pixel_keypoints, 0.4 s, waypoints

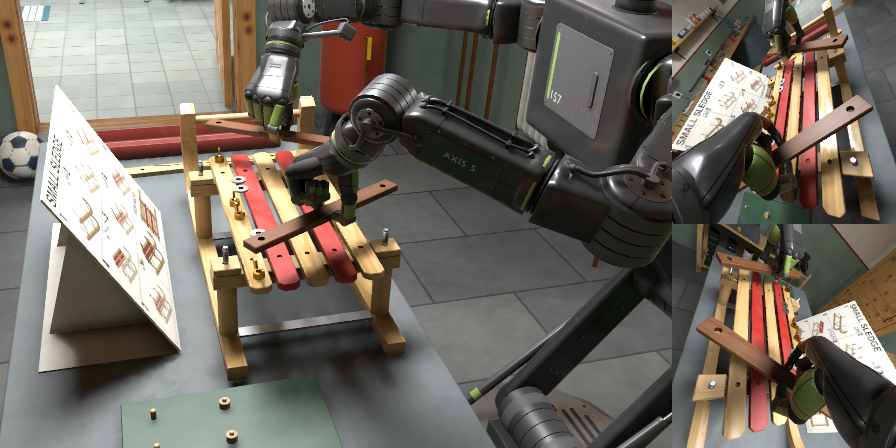R -93 -144 1275, -4 87 50, -25 48 -84, 12, tips 17 28 106, 18 65 107, 6 45 62, -10 43 56, -22 42 51. L -14 -7 1039, -4 87 49, 71 37 -60, 12, tips 17 -28 107, 18 -64 108, 6 -45 63, -10 -42 56, -22 -42 51. Base. Camera 703, 4 -87 -49

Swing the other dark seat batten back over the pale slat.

R437273493438372490437378497t500508497i501493497m500499501r500499500l500500500 L478370499481494501474484497t501492496i501510495m500500500r500500500l500500500 B500500500
